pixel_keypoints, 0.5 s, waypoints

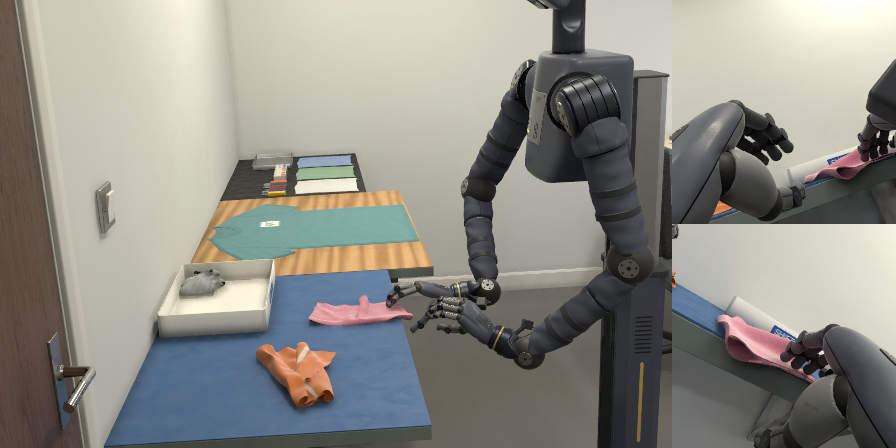R 169 231 2055, -73 68 10, -68 -72 -14, 74, tips 15 2 124, 21 92 126, 4 92 125, -12 92 122, -26 90 109. L 241 221 1911, -81 17 57, 36 90 25, 32, tips 15 -23 124, 21 -70 125, 4 -70 125, -12 -71 121, -28 -73 109. Base. Camera 748, -6 -96 -26

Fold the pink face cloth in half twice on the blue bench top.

R608592492584657495561619498t500500500i500500500m500499500r500500500l499503499 L647630500605654500596622500t500500500l500500500 B500500500
